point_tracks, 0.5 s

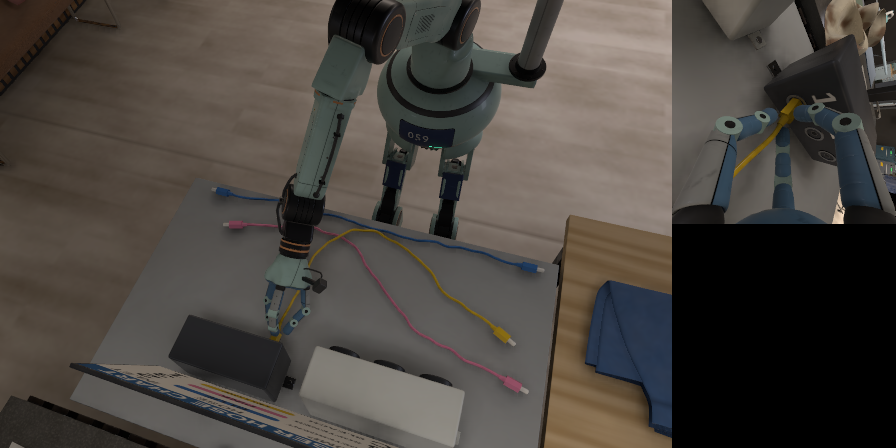R -116 206 1006, -21 97 12, -94 -16 -29, 22, tips 0 -18 148, 21 9 145, -16 7 149. Base. Camera 1864, -7 -52 -85
0: (289.2, 268.1, 0.991)
1: (287.8, 326.3, 1.012)
2: (267.4, 324.1, 1.000)
3: (0.000, -0.018, 0.148)
4: (0.021, 0.009, 0.145)
5: (-0.016, 0.007, 0.149)
base: (0.000, 0.000, 0.000)

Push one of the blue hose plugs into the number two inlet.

0: (290.1, 253.6, 0.984)
1: (285.6, 312.2, 1.005)
2: (266.5, 309.1, 0.994)
3: (0.000, -0.015, 0.147)
4: (0.019, 0.010, 0.146)
5: (-0.014, 0.007, 0.147)
